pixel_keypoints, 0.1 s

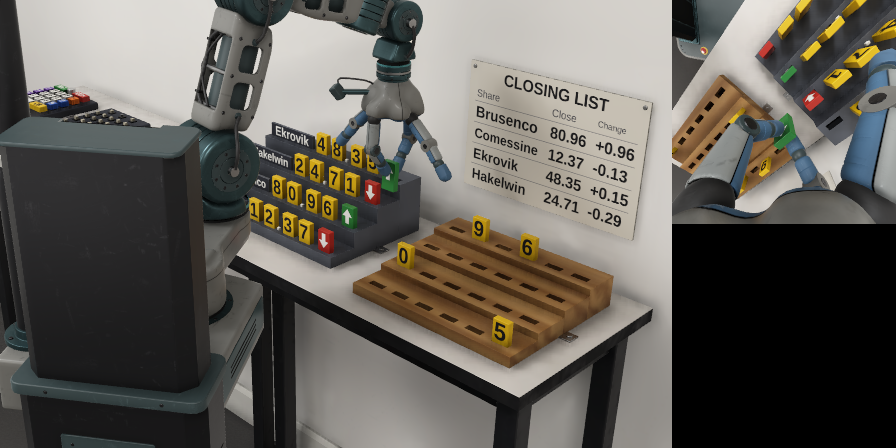R 98 -105 1758, -1 91 41, 71 -28 64, 8, tips 0 -13 157, 124 0 138, 0 14 159, -124 0 138. Base. Camera 764, 1 -91 -41

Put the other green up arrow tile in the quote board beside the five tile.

R558294523553390524561387521t500504498i500500500m500492496 B500500500
